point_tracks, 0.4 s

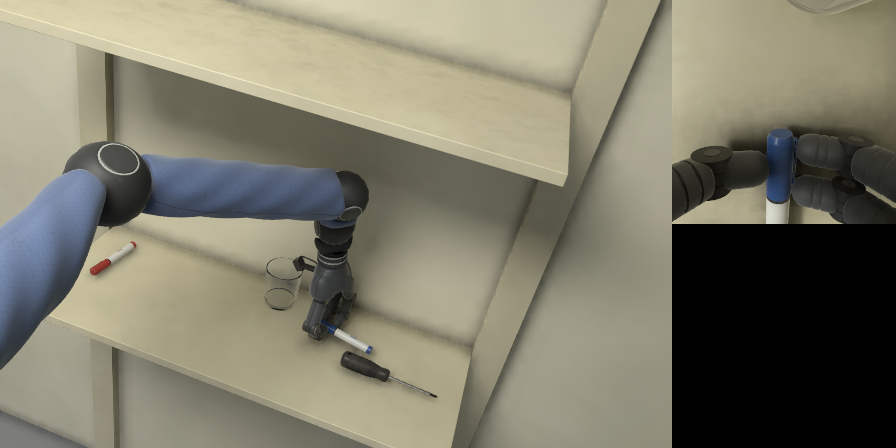R -19 222 1388, -6 83 55, 51 -44 74, 15, tips 0 -21 158, 15 17 159, -15 16 160. Camera 940, 17 -83 -53
0: (329.2, 282.6, 1.323)
1: (321.6, 331.2, 1.375)
2: (330.1, 322.0, 1.401)
3: (0.000, -0.021, 0.158)
4: (0.015, 0.017, 0.159)
5: (-0.015, 0.016, 0.160)

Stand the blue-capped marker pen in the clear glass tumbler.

0: (327.6, 258.8, 1.293)
1: (324.9, 306.6, 1.354)
2: (330.7, 301.5, 1.367)
3: (0.000, -0.016, 0.156)
4: (0.015, 0.013, 0.157)
5: (-0.015, 0.013, 0.158)
